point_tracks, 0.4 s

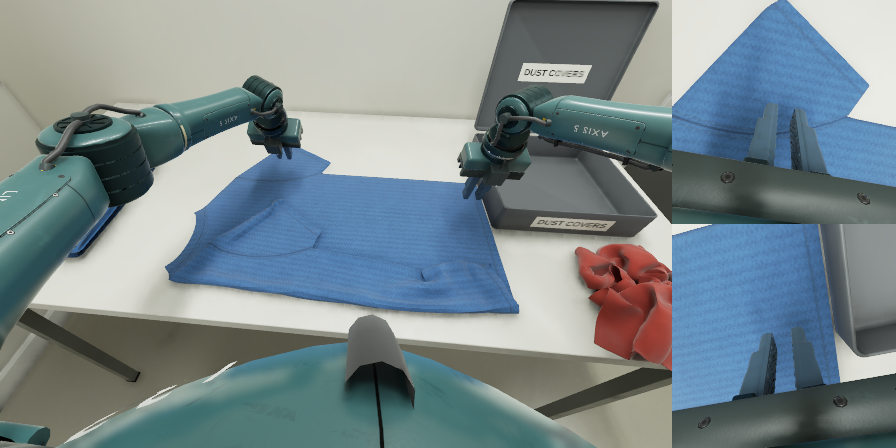R 295 -67 641, 1 53 85, 100 7 -6, 16. L -130 -178 751, 3 26 96, 99 9 -6, 14. Base. Head 6 49. Camera 1319, 0 -66 -75
0: (497.2, 150.8, 0.540)
1: (463.6, 191.3, 0.642)
2: (480.8, 192.4, 0.640)
10: (272.2, 124.7, 0.635)
11: (290.0, 153.0, 0.750)
12: (276.8, 152.0, 0.752)
base: (0.000, 0.000, 0.000)
head: (0.102, 0.850)

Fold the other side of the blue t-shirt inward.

0: (497.0, 150.8, 0.540)
1: (463.5, 191.3, 0.643)
2: (480.7, 192.4, 0.641)
10: (272.3, 124.8, 0.635)
11: (290.1, 153.0, 0.750)
12: (276.9, 152.0, 0.752)
base: (0.088, 0.000, -0.002)
